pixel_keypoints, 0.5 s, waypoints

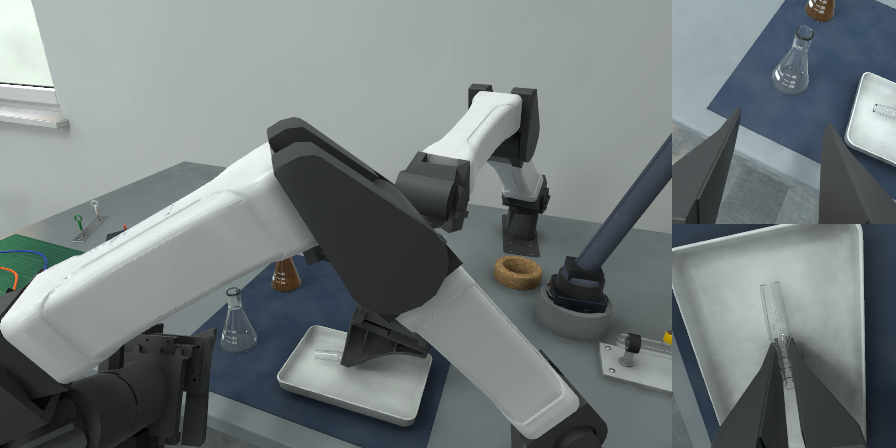R 16 177 601, -25 93 29, 31 -20 93, 9. L -168 120 498, 8 13 99, 99 6 -8, 60. Camera 441, 0 -90 -43

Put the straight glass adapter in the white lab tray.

R534582498502720466516685522
